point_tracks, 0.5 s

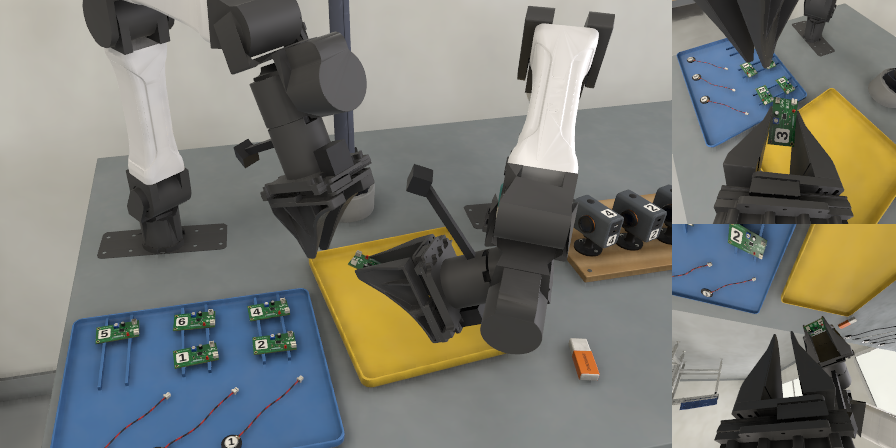R -24 24 728, 34 90 28, 66 -44 60, 18. L 41 50 756, -79 25 56, 44 -42 80, 29. Camera 619, 0 -81 -58
0: (275.3, 145.6, 0.693)
1: (302.3, 251.7, 0.716)
2: (325.3, 236.2, 0.739)
10: (460.9, 242.2, 0.688)
11: (377.5, 255.9, 0.775)
12: (361.0, 275.5, 0.736)

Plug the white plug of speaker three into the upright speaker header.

0: (248.8, 191.5, 0.667)
1: (256.6, 293.3, 0.715)
2: (289.6, 284.6, 0.720)
10: (460.9, 242.2, 0.688)
11: (375.9, 257.9, 0.771)
12: (362.8, 273.4, 0.740)
